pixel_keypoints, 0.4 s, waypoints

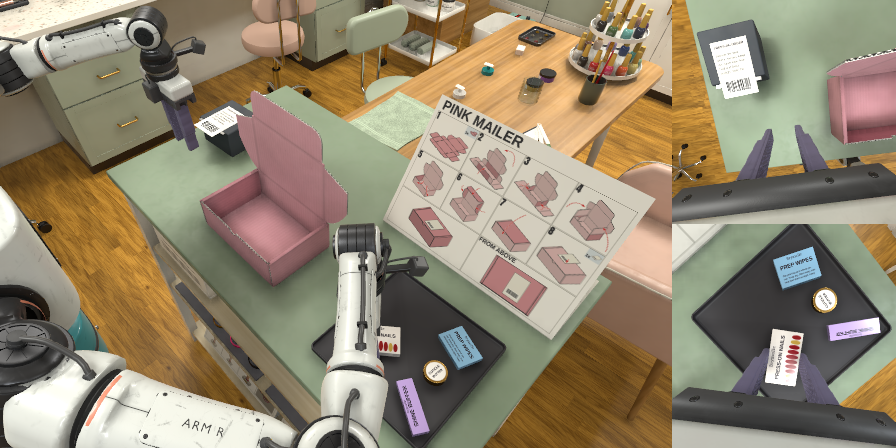R 68 207 841, 14 68 72, -10 73 -68, 53. L -340 -193 1051, 3 65 76, 69 53 -49, 40. Base. Camera 776, 0 -68 -74

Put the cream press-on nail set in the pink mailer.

R532580441539619443537665450 L335304500
